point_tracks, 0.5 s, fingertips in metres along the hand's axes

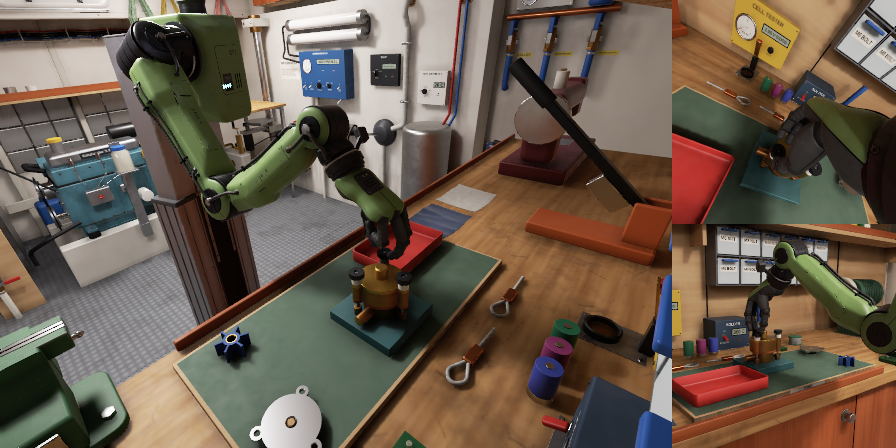R 84 36 570, 13 84 52, 66 33 -68, 28, tips 15 25 124, 24 69 125, 6 69 125, -10 40 66. Camera 1347, -6 -87 -48
0: (379.8, 180.5, 0.507)
1: (373.3, 238.9, 0.586)
2: (394.6, 249.2, 0.553)
3 thumb: (0.015, 0.025, 0.124)
4 index: (0.024, 0.069, 0.125)
5 middle: (0.006, 0.069, 0.125)
6 ring: (-0.010, 0.040, 0.066)

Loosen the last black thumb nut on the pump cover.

0: (378.0, 188.7, 0.511)
1: (374.4, 245.2, 0.590)
2: (392.7, 255.1, 0.560)
3 thumb: (0.015, 0.028, 0.124)
4 index: (0.024, 0.066, 0.125)
5 middle: (0.006, 0.064, 0.125)
